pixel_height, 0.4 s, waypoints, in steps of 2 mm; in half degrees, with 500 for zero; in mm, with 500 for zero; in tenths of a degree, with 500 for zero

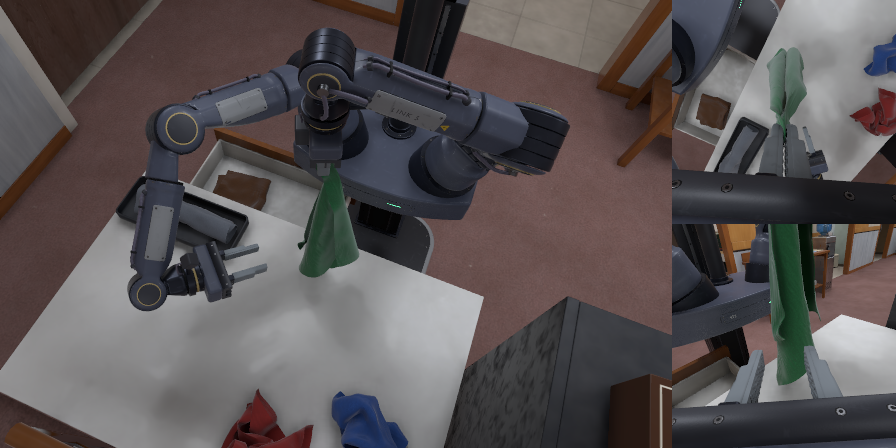R -124 934 411, 89 21 41, 42 -1 -91, 40. L 9 667 466, 0 100 -1, 4 -1 -100, 2. Base. Camera 1940, 4 88 47, 100 -5 0

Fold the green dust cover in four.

R262249506495482512497 L324155637501514500498 B500500500
